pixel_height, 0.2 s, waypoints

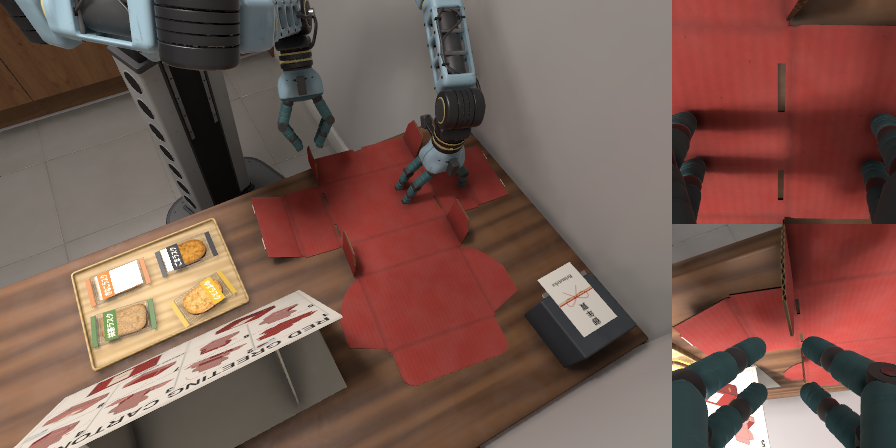R -35 654 566, 15 80 -59, 98 -4 19, 23, tips 18 -20 132, 19 20 131, -19 20 131, -19 -20 131. L 227 759 541, 0 100 -1, 94 0 33, 112, tips 19 66 131, 19 -67 131, -19 -66 131, -19 66 131. Base. Camera 774, 3 87 50, 100 -3 0

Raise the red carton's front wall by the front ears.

R312136118493484503499t500500500i500500500m500501501r500500501 L429186004500500500490t500495502i500508503m500507502r500494502 B500500500
